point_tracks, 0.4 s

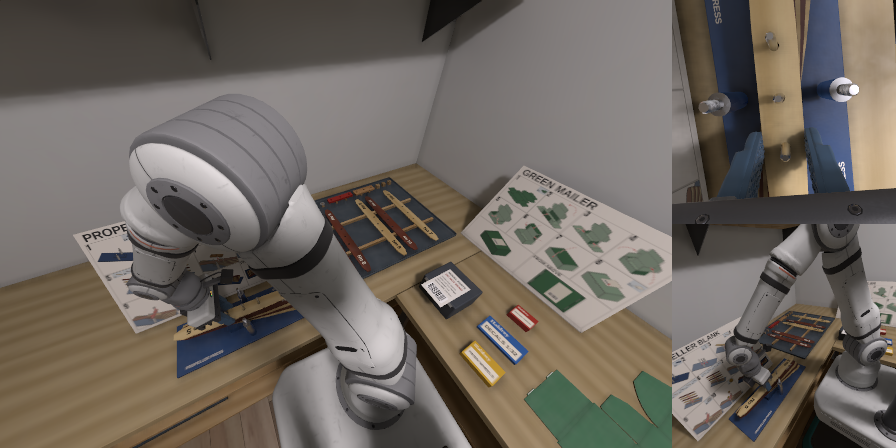R -283 235 588, 21 61 76, 42 65 -64, 33. Base. Camera 660, 0 -70 -71
0: (195.6, 295.8, 0.496)
1: (226.0, 303.7, 0.604)
2: (228.3, 321.8, 0.571)
base: (0.000, 0.000, 0.000)

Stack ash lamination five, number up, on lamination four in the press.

0: (197.7, 298.0, 0.504)
1: (228.0, 310.8, 0.602)
2: (228.9, 317.6, 0.589)
